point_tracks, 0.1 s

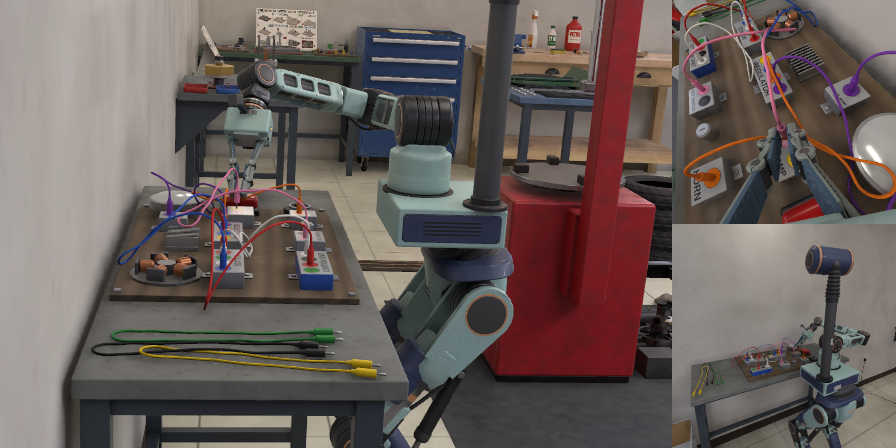R -201 -74 2044, -9 87 -48, -100 -7 7, 11. Base. Camera 548, 5 -97 -25
0: (245.7, 138.7, 2.102)
1: (245.1, 187.5, 2.043)
2: (230.4, 186.5, 2.045)
base: (0.000, 0.000, 0.000)

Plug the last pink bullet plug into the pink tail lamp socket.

0: (245.7, 140.3, 2.103)
1: (242.6, 189.1, 2.045)
2: (233.0, 188.4, 2.047)
